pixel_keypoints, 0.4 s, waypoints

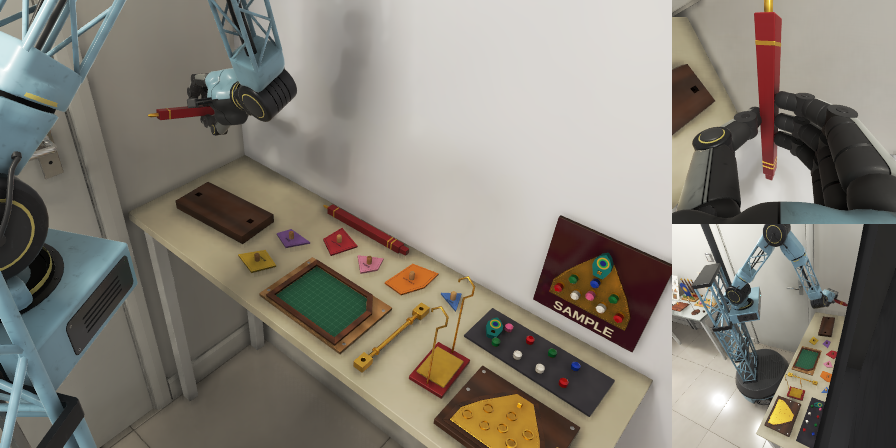R -290 -275 1298, -59 -11 80, -10 -97 -21, 13, tips 0 -39 180, 30 -3 168, 0 -3 169, -30 -3 169. Camera 1635, 1 -79 -61

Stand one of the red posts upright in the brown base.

R400331531364333511367321517t500518497i500490494m500490494r500490494
